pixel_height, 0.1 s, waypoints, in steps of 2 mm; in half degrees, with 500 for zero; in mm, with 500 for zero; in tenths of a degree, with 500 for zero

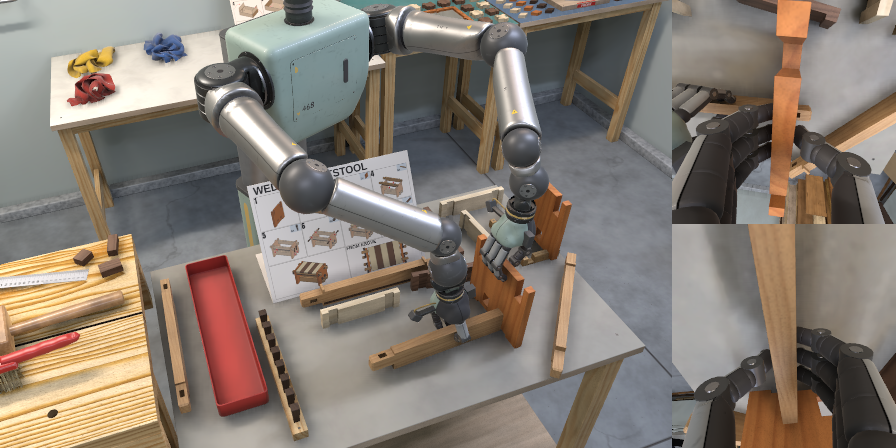R 234 1095 899, 16 98 12, -39 -5 92, 16, tips 0 -17 144, 23 16 147, 0 17 146, -23 17 146. L 347 976 979, -7 100 -4, 93 8 37, 12, tips 0 15 144, 23 -14 146, 0 -14 145, -23 -14 146. Base. Camera 1995, -2 65 76, 100 3 0

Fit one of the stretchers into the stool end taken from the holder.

R453329451500500500485t500521490i500485494m500486495r500486494 L503268507500500500488t500476488i500514494m500517492r500516493 B501500500
